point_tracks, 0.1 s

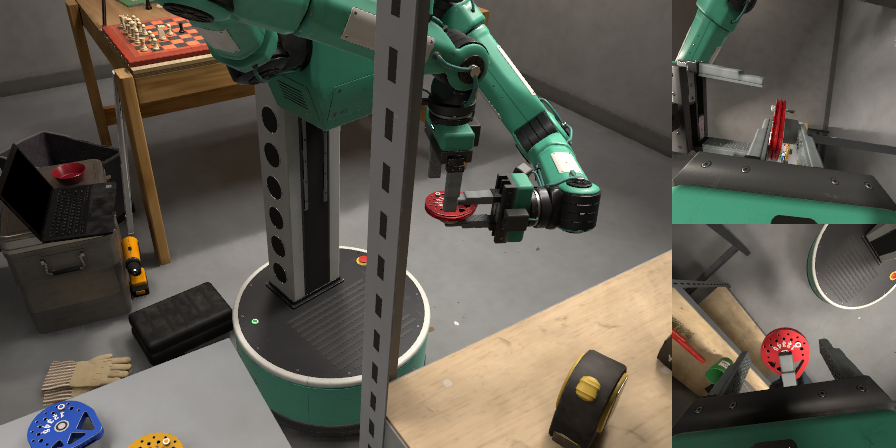R 171 -60 955, 0 82 57, -9 -57 82, 93. L 193 -23 983, -100 4 -4, 0 82 58, 32. Camera 666, 0 -82 -58
0: (448.9, 116.9, 0.886)
1: (449.9, 204.9, 0.908)
2: (433.0, 168.5, 1.001)
10: (522.9, 206.9, 0.988)
11: (449.9, 222.1, 0.998)
12: (453.3, 196.2, 0.968)

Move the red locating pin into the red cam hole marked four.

0: (448.3, 116.2, 0.888)
1: (444.9, 197.0, 0.927)
2: (436.4, 173.5, 0.987)
10: (522.8, 206.7, 0.988)
11: (450.8, 214.0, 0.988)
12: (452.1, 204.0, 0.977)
